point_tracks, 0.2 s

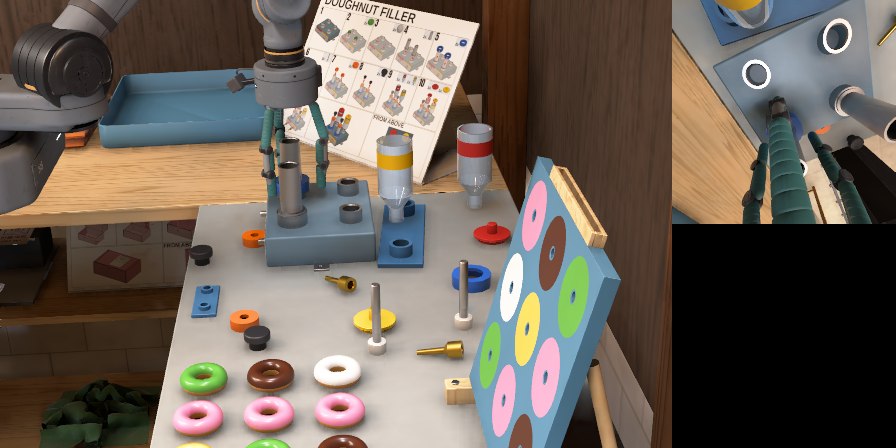R -72 -73 1845, 4 91 41, 35 37 -86, 81. Camera 764, -4 -91 -41
0: (286.9, 109.2, 1.796)
1: (281.4, 168.6, 1.888)
2: (301.0, 189.3, 1.801)

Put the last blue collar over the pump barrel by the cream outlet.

0: (285.9, 94.9, 1.786)
1: (280.5, 155.3, 1.879)
2: (300.2, 175.4, 1.791)
